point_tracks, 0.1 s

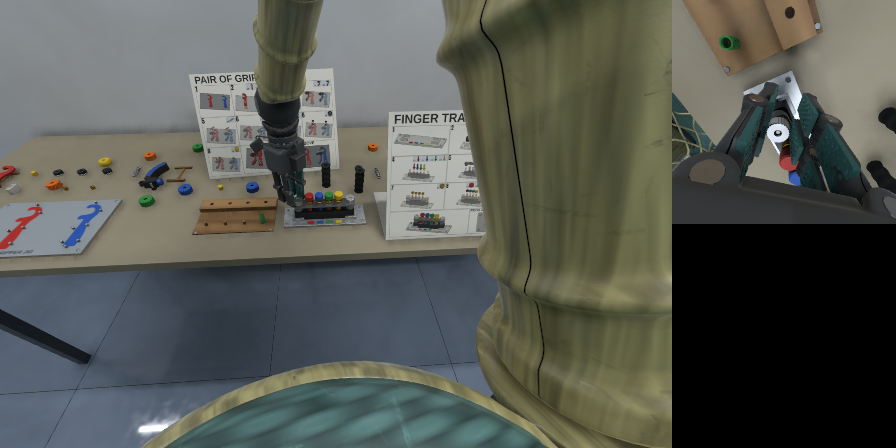R -116 -78 681, -1 69 72, 59 -58 56, 24. Base. Head -17 46. Camera 512, 0 -70 -72
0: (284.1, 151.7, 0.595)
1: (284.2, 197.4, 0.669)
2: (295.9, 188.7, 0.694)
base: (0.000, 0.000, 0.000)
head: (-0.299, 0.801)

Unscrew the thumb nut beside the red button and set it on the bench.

0: (282.3, 154.0, 0.589)
1: (286.5, 200.6, 0.661)
2: (290.6, 190.5, 0.689)
